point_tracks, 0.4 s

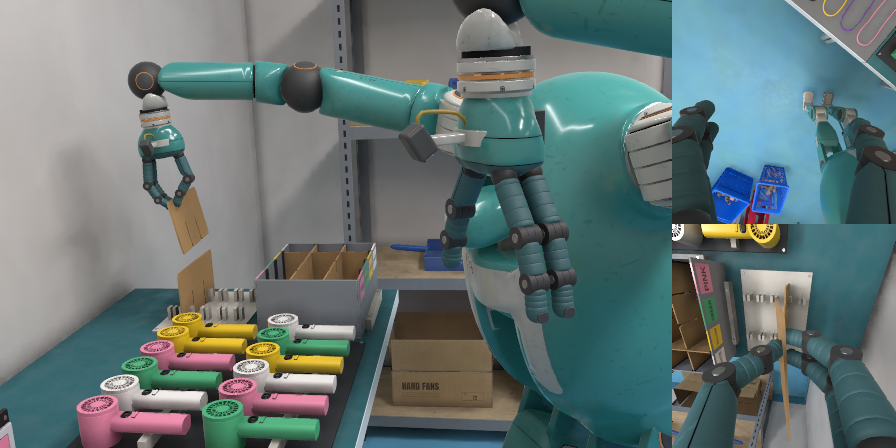R -322 -47 1389, 15 96 22, -99 13 11, 0, tips 0 -7 144, 12 6 146, -12 6 146. L 133 41 585, 5 97 23, -34 -20 92, 126, tips 0 75 145, 12 -74 147, -12 -74 147. Base. Camera 497, -5 -97 -23
0: (159.1, 139.2, 1.363)
1: (176.8, 198.6, 1.388)
2: (167.1, 200.0, 1.390)
3: (0.000, -0.007, 0.144)
4: (0.012, 0.006, 0.146)
5: (-0.012, 0.006, 0.146)
10: (494.6, 128.1, 0.558)
11: (451.4, 252.0, 0.653)
12: (548.6, 298.7, 0.518)
13: (0.000, 0.075, 0.145)
14: (0.012, -0.074, 0.147)
15: (-0.012, -0.074, 0.147)
base: (0.000, 0.000, 0.000)

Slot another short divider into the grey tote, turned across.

0: (189.1, 138.3, 1.361)
1: (205.2, 197.8, 1.389)
2: (194.9, 199.5, 1.387)
3: (0.000, 0.020, 0.126)
4: (0.012, -0.016, 0.134)
5: (-0.012, -0.018, 0.133)
10: (494.7, 129.4, 0.558)
11: (451.6, 253.1, 0.653)
12: (548.9, 300.2, 0.518)
